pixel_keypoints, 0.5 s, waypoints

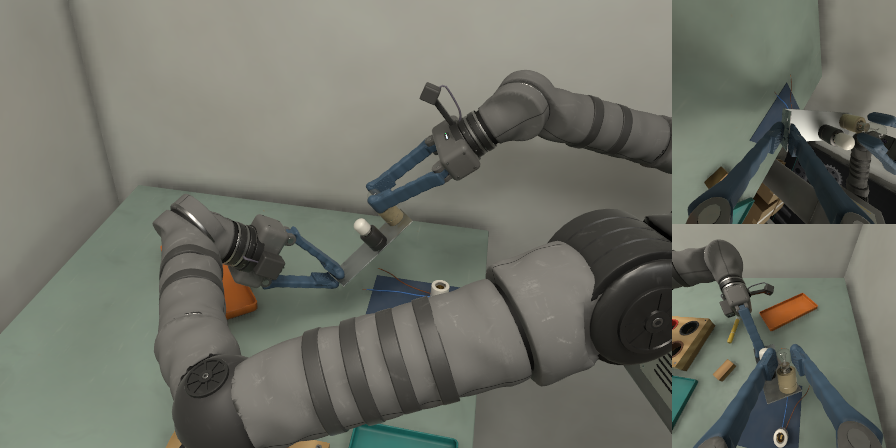R 67 -45 979, -79 49 37, -2 -62 78, 21. L -6 81 991, 78 29 56, 50 -82 -27, 1. Camera 733, -1 -81 -59

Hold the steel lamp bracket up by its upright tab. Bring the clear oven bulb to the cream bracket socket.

R608416474542470505545447496 L433545499498568499493580498
